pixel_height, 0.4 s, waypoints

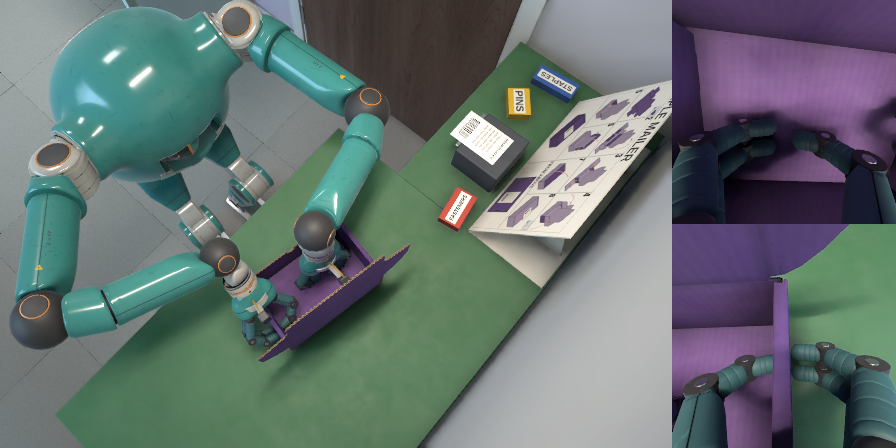R -158 1146 160, 39 80 -46, -78 2 -62, 12, tips 0 -14 128, 12 15 128, -12 15 128. L -73 1155 283, 1 100 -9, -77 -5 -64, 15, tips 0 17 129, 12 -15 130, -12 -16 131. Base. Camera 1159, -4 95 32, 100 4 0

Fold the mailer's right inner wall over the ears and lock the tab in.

R280331020496501499499t500499501i500498502m500498502 L323274000500500500505t500500500i500500500m500490508 B500500500
